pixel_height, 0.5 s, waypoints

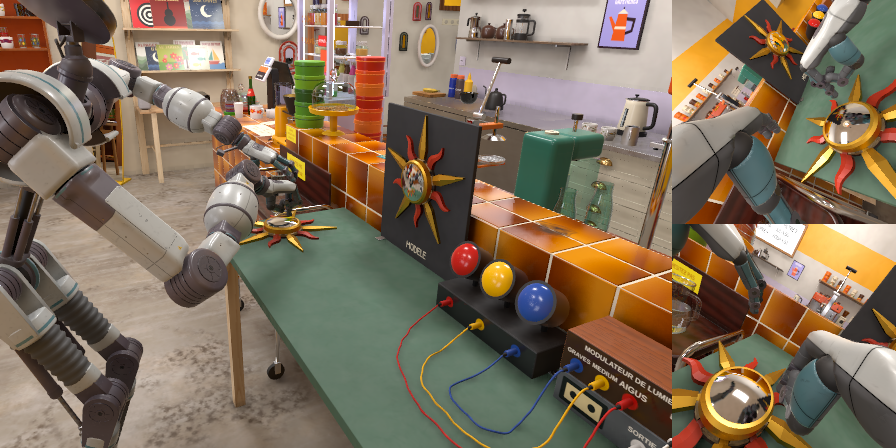R -150 616 1615, 22 94 25, 78 -32 53, 0, tips 30 54 100, 26 60 154, 8 55 93. L -223 560 1808, 29 93 23, -92 21 32, 119, tips 22 26 145, 30 -142 146, 6 -142 147. Base. Camera 707, 1 38 93, 100 -2 0

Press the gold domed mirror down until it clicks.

R283208090502499499500t500501501i500500500m500500500 L273180146500500500500t500500500i500500500m500500500
